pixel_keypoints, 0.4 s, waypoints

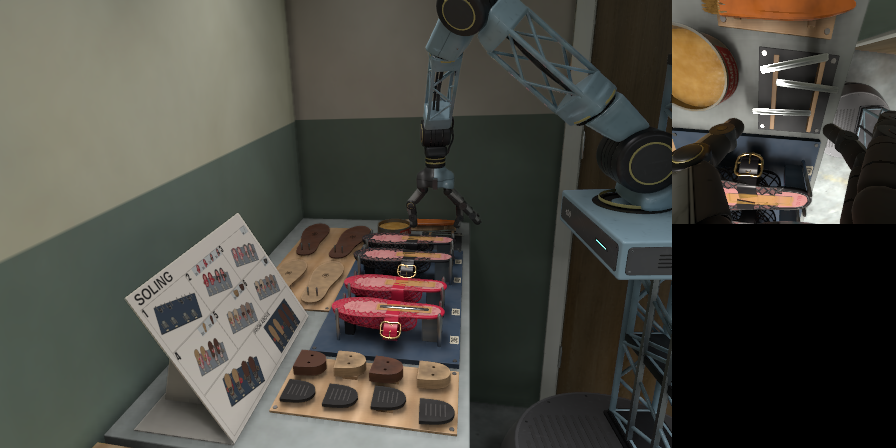R 311 -9 1569, 6 94 33, 98 0 -21, 109, tips 0 -67 176, 30 122 159, 0 65 178, -30 124 157. Camera 604, -6 -94 -33

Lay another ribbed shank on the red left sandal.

R598458511576511511620512510t500500500i500503497m500500500r500500500
